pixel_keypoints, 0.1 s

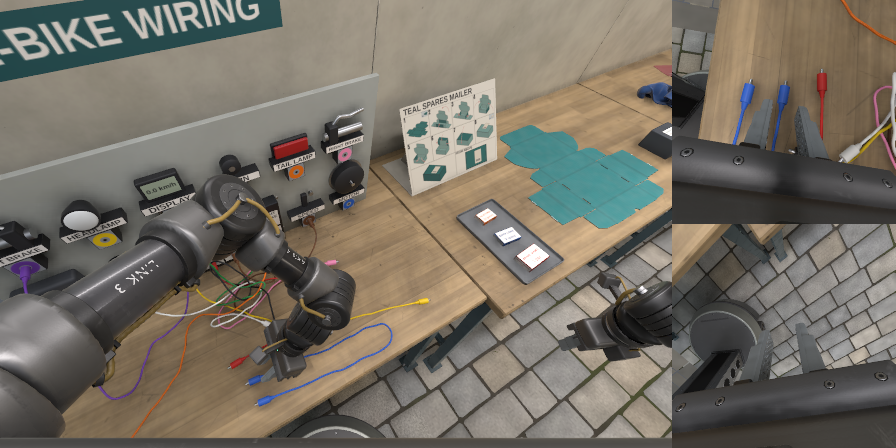R 489 245 624, -1 54 84, 99 -8 6, 28. L -160 326 684, -54 68 49, -40 -72 57, 28. Base. Head 0 52. Camera 1595, 0 -62 -78

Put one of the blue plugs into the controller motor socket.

R782655500 L449681514423704512428735513 B500500500
